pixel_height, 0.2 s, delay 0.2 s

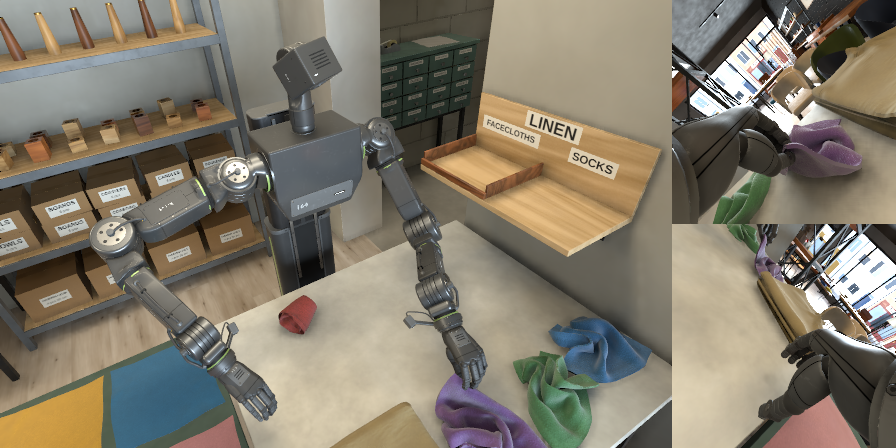R -236 831 497, 9 99 -5, 85 -10 -51, 65, tips 12 1 105, 18 78 105, 3 78 105, -11 78 102, -23 77 91. L 217 810 508, 13 93 -34, -33 36 87, 2, tips 13 -35 103, 17 -49 105, 4 -50 104, -11 -45 102, -23 -47 91. Base. Camera 907, -4 58 81, 100 8 0

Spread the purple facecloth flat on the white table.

R258400076500500500499t500500500i500500500m500500500r500500500l499503499 L454356170471506491498t501494498i500505498m500502499r500499500
